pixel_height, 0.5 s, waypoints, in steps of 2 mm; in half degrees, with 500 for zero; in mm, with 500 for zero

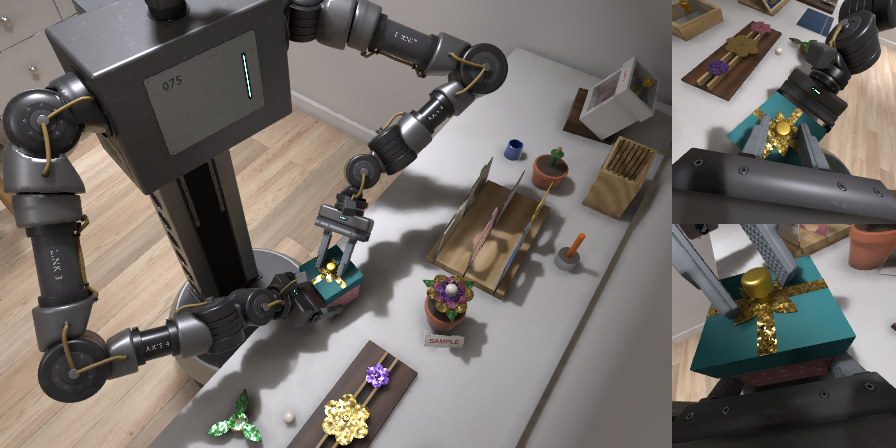R -26 990 559, 67 57 48, 58 0 -81, 90. L -12 903 573, -31 64 -70, -91 1 41, 38. Camera 1806, 0 80 60, 100 0 0

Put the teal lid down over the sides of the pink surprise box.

R324292408500500500520 L333245475
